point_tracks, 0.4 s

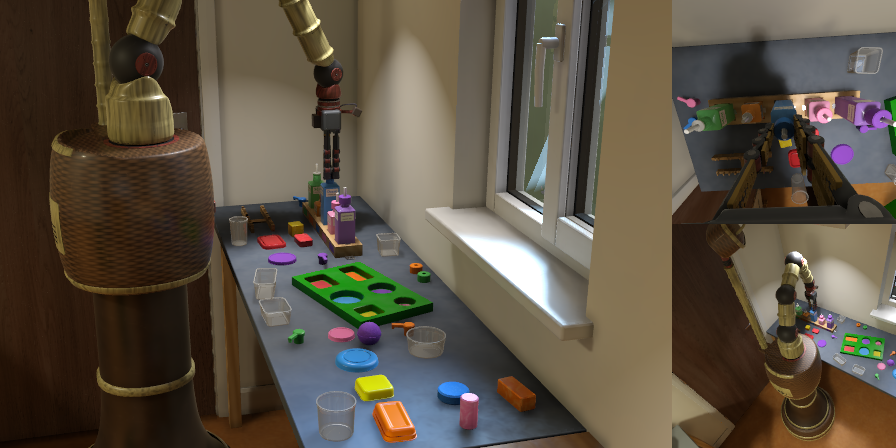R -18 -153 2560, 1 95 32, 23 31 -92, 32. Camera 1633, 0 -95 -32
0: (328.1, 127.9, 2.522)
1: (326.6, 166.9, 2.584)
2: (330.6, 171.5, 2.537)

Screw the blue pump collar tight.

0: (328.4, 127.7, 2.523)
1: (327.2, 167.2, 2.581)
2: (330.5, 171.0, 2.540)
